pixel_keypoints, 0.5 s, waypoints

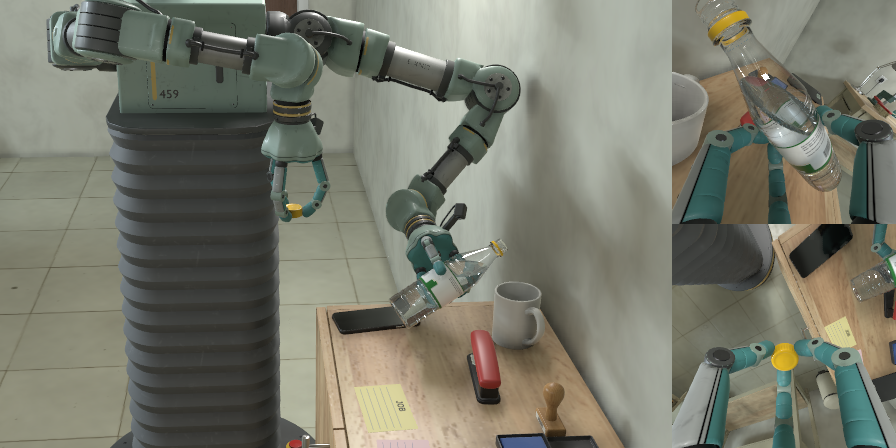R -70 -24 1527, -2 93 38, 60 31 -74, 26, tips 0 -21 145, 19 11 146, -18 11 146. L 191 107 1598, 21 56 -80, -40 -70 -59, 43, tips 0 47 147, 9 -18 141, -10 -19 141. Camera 815, 1 -93 -38

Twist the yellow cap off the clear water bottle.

R456370500451472496461481504t501508496i489493495m508496497 L592551507608595510611627503t500477495i500513498m500513498
